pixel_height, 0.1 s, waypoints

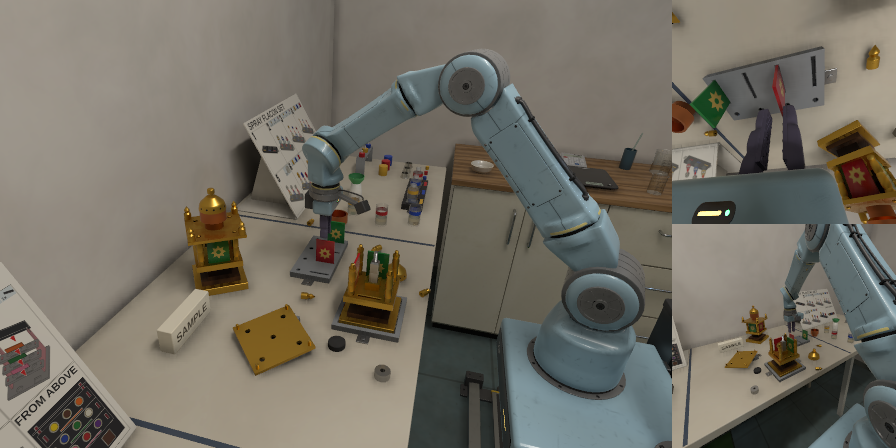R -9 492 904, 0 100 0, -26 0 -96, 14. Base. Camera 590, 2 46 89, 100 -3 0

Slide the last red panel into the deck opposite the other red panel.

R324239076500500500500 B500500500
